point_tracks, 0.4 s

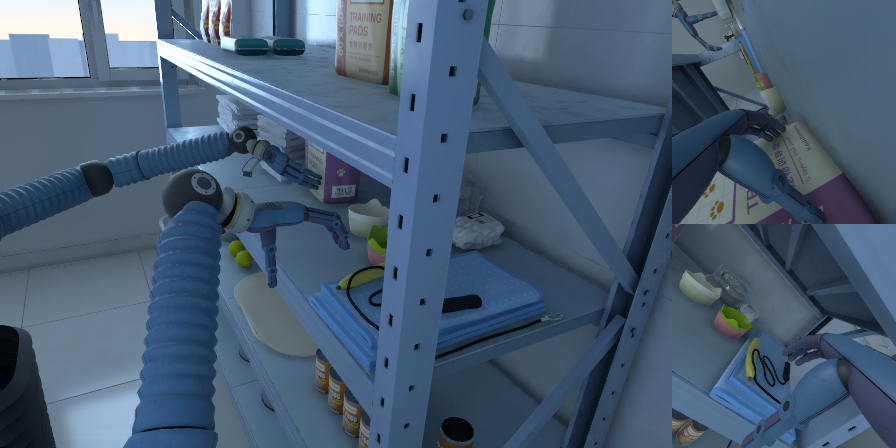R -53 65 852, 38 76 53, 84 -52 15, 116, tips 15 -28 138, 23 111 142, 6 111 142, -11 112 137. L -82 -145 1505, 84 30 45, -32 -39 86, 116, tips 15 27 139, 23 -111 143, 6 -111 142, -11 -111 137. Camera 532, 4 -92 -40
0: (274.3, 206.9, 0.789)
1: (271.7, 280.7, 0.842)
2: (337.2, 239.4, 0.862)
3: (0.015, -0.028, 0.138)
4: (0.023, 0.111, 0.142)
5: (0.006, 0.111, 0.142)
6: (-0.011, 0.112, 0.137)
10: (274.0, 163.0, 1.451)
11: (303.0, 170.1, 1.563)
12: (315.0, 183.5, 1.446)
13: (0.015, 0.027, 0.139)
14: (0.023, -0.111, 0.143)
15: (0.006, -0.111, 0.142)
16: (-0.011, -0.111, 0.137)

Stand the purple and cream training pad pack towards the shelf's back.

0: (274.4, 206.9, 0.789)
1: (271.7, 280.7, 0.842)
2: (337.2, 239.4, 0.862)
3: (0.015, -0.027, 0.139)
6: (-0.011, 0.111, 0.137)
10: (282.1, 163.9, 1.445)
11: (307.8, 170.2, 1.563)
12: (323.9, 183.5, 1.450)
13: (0.013, 0.026, 0.140)
16: (-0.011, -0.110, 0.137)
